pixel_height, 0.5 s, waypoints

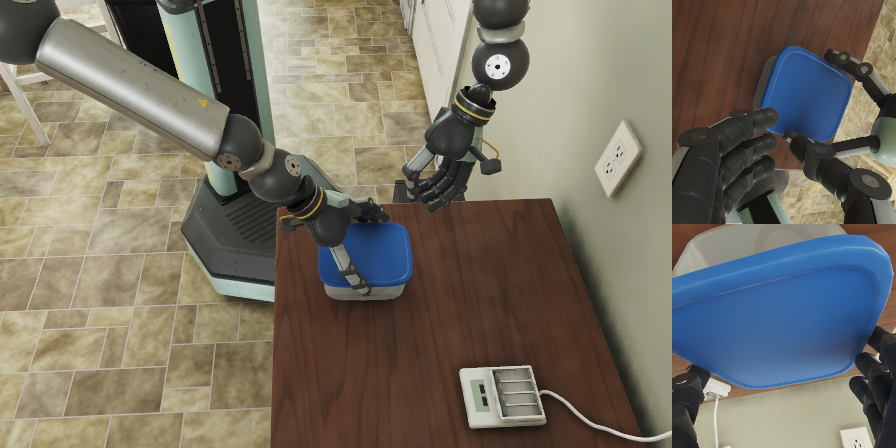R 53 734 491, 61 79 -2, 13 -8 99, 120, tips 0 -71 145, 23 71 145, 0 66 147, -23 63 147. L 139 647 542, -38 88 -27, -85 -45 -27, 10, tips 0 14 144, 23 -14 146, 0 -14 146, -23 -14 146. Camera 813, 0 80 60, 100 0 0

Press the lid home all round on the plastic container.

R366249078500500500485t500505501i500491503m500500500r500500500 L380241104493503505491t500494499i500504499m500504499r500504499
